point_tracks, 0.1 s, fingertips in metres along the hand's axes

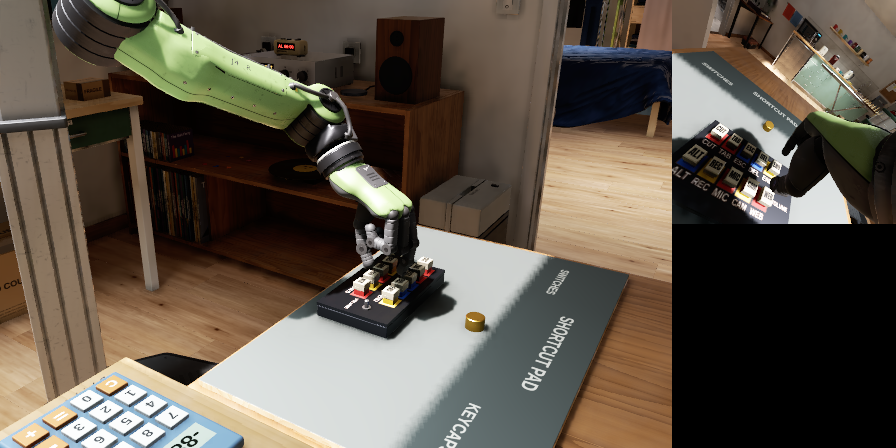R 67 52 827, 2 96 27, 82 14 -55, 22, tips 15 22 125, 15 74 126, 7 43 74, -10 40 66. Base. Camera 445, 0 -93 -37
0: (384.4, 175.1, 0.794)
1: (370.8, 258.3, 0.839)
2: (397.0, 263.8, 0.816)
3 thumb: (0.015, 0.022, 0.125)
4 index: (0.015, 0.074, 0.126)
5 middle: (0.007, 0.043, 0.074)
6 ring: (-0.010, 0.040, 0.066)
base: (0.000, 0.000, 0.000)

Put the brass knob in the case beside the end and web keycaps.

0: (424.0, 180.8, 0.785)
1: (409.1, 266.5, 0.824)
2: (436.5, 271.3, 0.801)
3 thumb: (0.014, 0.022, 0.124)
4 index: (0.015, 0.072, 0.125)
5 middle: (0.007, 0.043, 0.075)
